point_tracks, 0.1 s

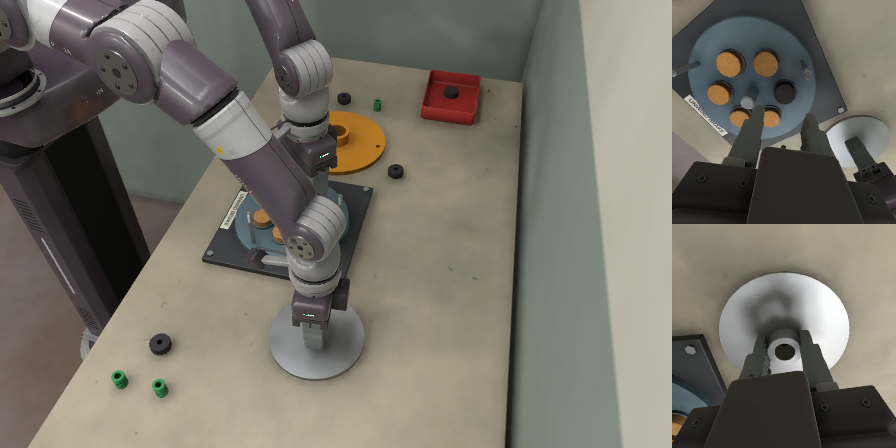R -29 159 830, -1 69 73, -16 72 -68, 35. L -44 -55 899, 0 69 73, 56 60 -57, 43. Base. Camera 737, 0 -69 -73
0: (314.4, 279.2, 0.743)
1: (319.2, 312.5, 0.849)
2: (312.7, 343.5, 0.811)
10: (305.3, 130.5, 0.812)
11: (318.6, 200.8, 0.881)
12: (298.1, 178.9, 0.917)
base: (0.000, 0.000, 0.000)

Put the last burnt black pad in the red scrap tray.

0: (314.6, 279.7, 0.743)
1: (317.5, 322.5, 0.837)
2: (315.1, 333.7, 0.823)
10: (306.4, 140.1, 0.825)
11: (319.3, 208.7, 0.894)
12: (299.2, 186.7, 0.930)
